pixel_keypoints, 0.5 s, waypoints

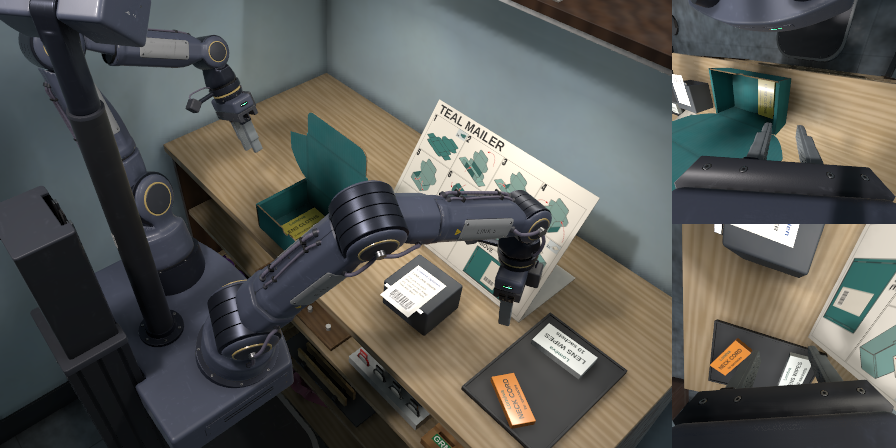R 329 151 1161, 9 73 67, 44 -64 63, 68. L -192 -179 1398, 34 81 47, -59 -20 78, 34. Base. Camera 1043, -1 -71 -71

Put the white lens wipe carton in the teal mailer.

R751577477725664482751625470 L393310500 B500500500
